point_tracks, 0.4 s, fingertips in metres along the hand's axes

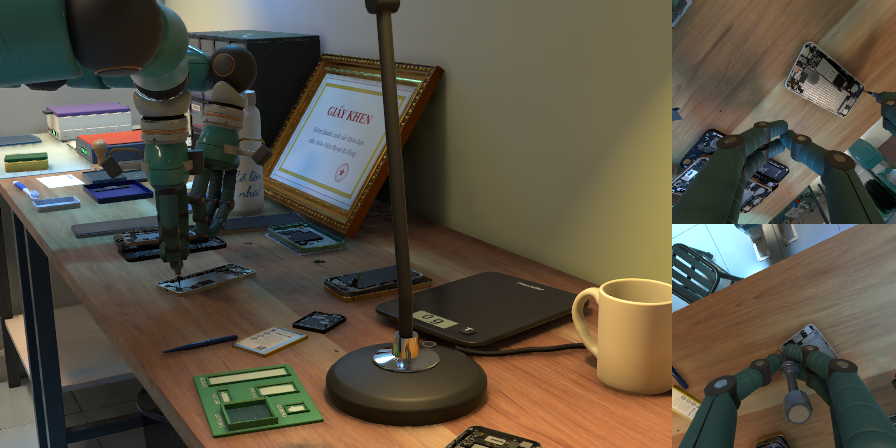R -213 36 1217, 3 97 24, -13 -24 96, 4, tips 0 -11 145, 12 8 146, -12 12 145. L -194 3 1367, -18 98 1, -34 -5 -94, 0, tips 0 4 145, 12 -4 146, -12 -5 146. Base. Camera 391, -2 -97 -25
0: (166.2, 160.2, 1.188)
1: (172.6, 252.8, 1.206)
2: (173.3, 247.9, 1.228)
3 thumb: (0.000, -0.011, 0.145)
4 index: (0.012, 0.008, 0.146)
5 middle: (-0.012, 0.012, 0.145)
10: (217.9, 144.8, 1.366)
11: (200.4, 224.6, 1.358)
12: (206.8, 225.3, 1.377)
13 thumb: (0.000, 0.004, 0.145)
14 index: (0.012, -0.004, 0.146)
15 middle: (-0.012, -0.005, 0.146)
base: (0.000, 0.000, 0.000)

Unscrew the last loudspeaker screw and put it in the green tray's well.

0: (166.3, 163.1, 1.189)
1: (172.7, 255.2, 1.208)
2: (173.4, 251.1, 1.228)
3 thumb: (0.000, 0.003, 0.139)
4 index: (0.012, 0.004, 0.144)
5 middle: (-0.012, -0.005, 0.137)
10: (217.9, 144.8, 1.366)
11: (200.5, 224.6, 1.358)
12: (206.9, 225.3, 1.377)
13 thumb: (0.000, 0.003, 0.144)
14 index: (0.012, -0.003, 0.146)
15 middle: (-0.012, -0.004, 0.145)
